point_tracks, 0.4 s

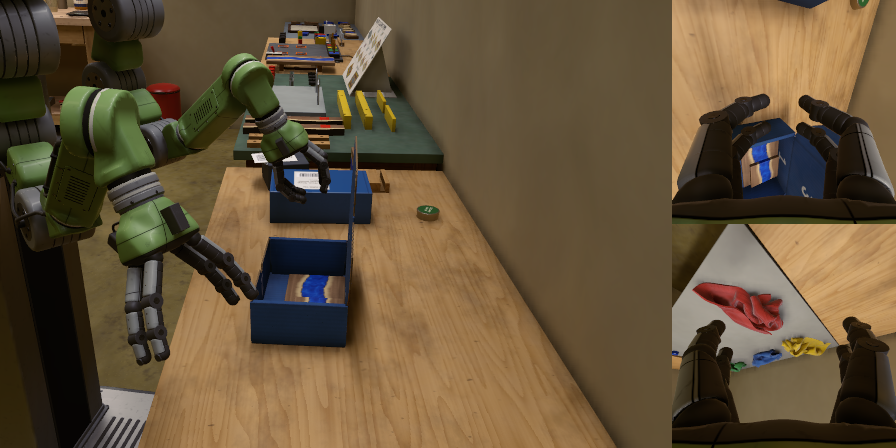R -162 113 718, 42 90 11, 53 -34 78, 126, tips 18 -74 147, 18 74 147, -18 74 147, -18 -74 147. L -50 -72 1232, 45 78 43, 89 -43 -15, 31, tips 18 23 146, 18 -24 146, -18 -23 146, -18 23 146. Base. Camera 603, 4 -91 -42
0: (152.6, 226.8, 0.705)
1: (150.6, 349.2, 0.661)
2: (238.5, 292.0, 0.775)
3: (0.018, -0.074, 0.147)
4: (0.018, 0.074, 0.147)
5: (-0.018, 0.074, 0.147)
6: (-0.018, -0.074, 0.147)
10: (281.5, 138.1, 1.180)
11: (321.7, 182.2, 1.228)
12: (299.5, 193.2, 1.236)
13: (0.018, 0.023, 0.146)
14: (0.018, -0.024, 0.146)
15: (-0.018, -0.023, 0.146)
16: (-0.018, 0.023, 0.146)
base: (0.000, 0.000, 0.000)

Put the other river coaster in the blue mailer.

0: (152.7, 226.4, 0.705)
1: (150.5, 348.7, 0.661)
2: (238.5, 291.8, 0.775)
3: (0.019, -0.074, 0.147)
4: (0.018, 0.073, 0.147)
5: (-0.018, 0.073, 0.147)
6: (-0.018, -0.073, 0.147)
10: (296.8, 120.5, 1.286)
11: (330.0, 163.7, 1.338)
12: (308.6, 172.8, 1.343)
13: (0.018, 0.024, 0.146)
15: (-0.018, -0.024, 0.146)
16: (-0.018, 0.024, 0.147)
